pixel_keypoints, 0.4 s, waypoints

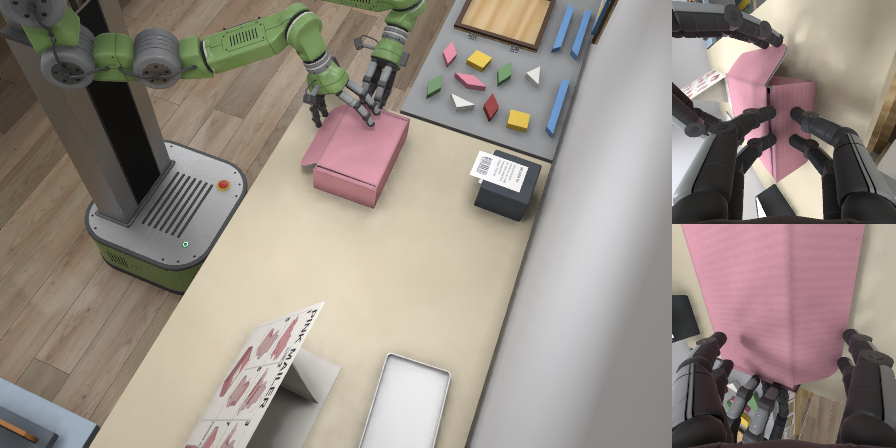R 25 -252 1458, 40 63 66, -82 -7 57, 126, tips 19 -72 147, 18 74 146, -18 74 146, -18 -72 146. L 87 -295 1497, -33 94 11, 23 -4 97, 15, tips 18 14 147, 18 -17 148, -18 -16 147, -18 14 146. Base. Camera 1179, 2 -53 -85

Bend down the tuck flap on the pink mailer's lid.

R490284505537342504486345504t500500500i500497501m500498501r500500500 L549250505534323502532321512t500500500i500519493m500518493r500500500 B500500500
